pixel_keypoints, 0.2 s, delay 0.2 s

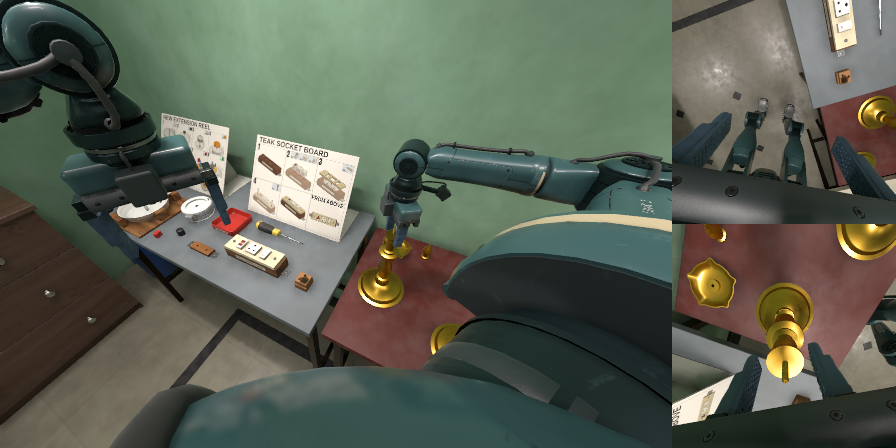R 149 25 592, 0 73 68, 15 68 -72, 52. L -222 10 329, 0 73 68, 84 -37 40, 110. Base. Camera 673, 0 -73 -68

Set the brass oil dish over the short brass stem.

R580438510560485505577510513
